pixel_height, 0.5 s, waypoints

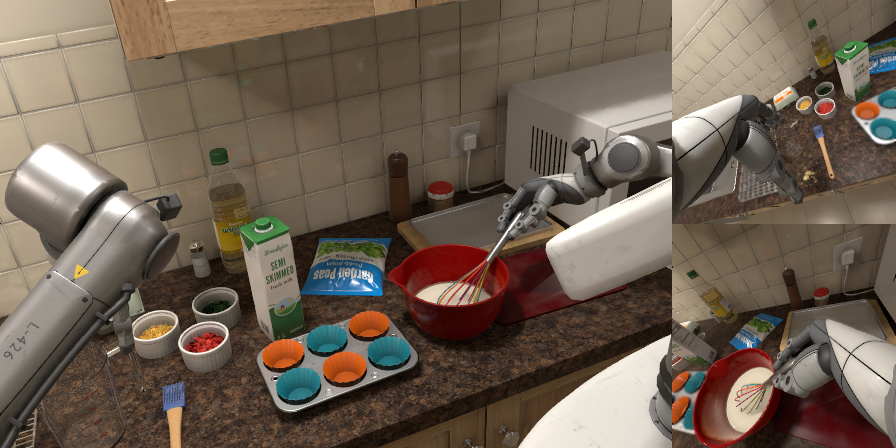R 258 587 958, -70 63 -34, -28 20 94, 8, tips 16 37 134, 26 60 135, 6 63 137, -11 43 71. L -302 424 581, 0 100 0, 50 0 -86, 104, tips 9 10 133, 25 -112 135, 7 -113 135, -11 -113 131. Base. Camera 735, -5 49 87, 99 10 0

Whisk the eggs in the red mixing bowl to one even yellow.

R504222167506500488492t502510497i499497499m501493498r501500500 L119311311 B500500500
